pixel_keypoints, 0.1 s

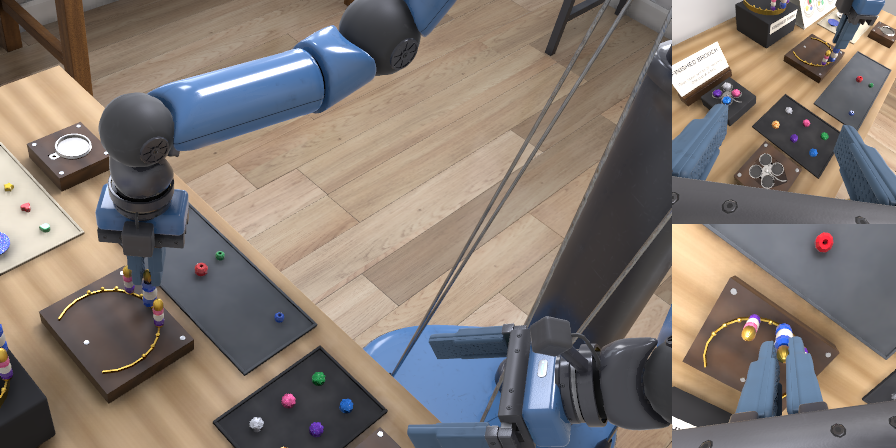R -229 57 979, -12 68 72, 99 8 9, 11. L 93 156 757, -88 12 46, 27 -68 69, 94. Base. Camera 861, 12 -69 -72

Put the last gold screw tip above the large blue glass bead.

R308468503301570503324572502 L726740500 B500500500
